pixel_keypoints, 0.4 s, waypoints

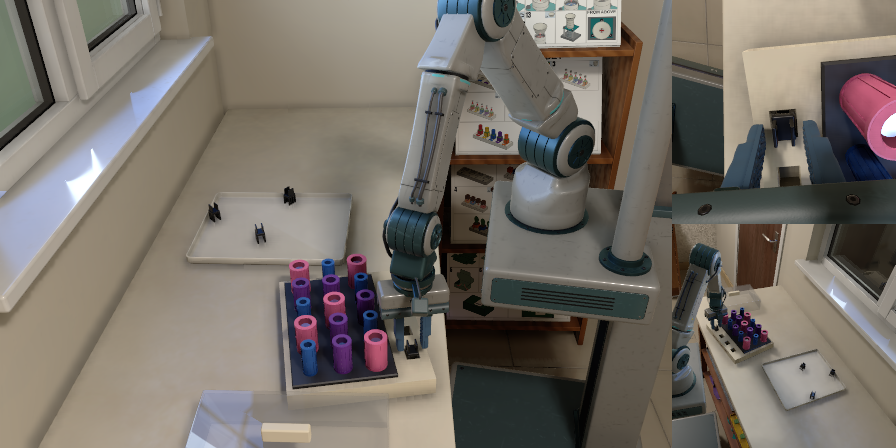R 130 200 1137, 5 85 53, -99 10 -7, 31. Base. Camera 841, -5 -85 -53

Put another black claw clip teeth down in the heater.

R575584496591666497559671496 B500500500
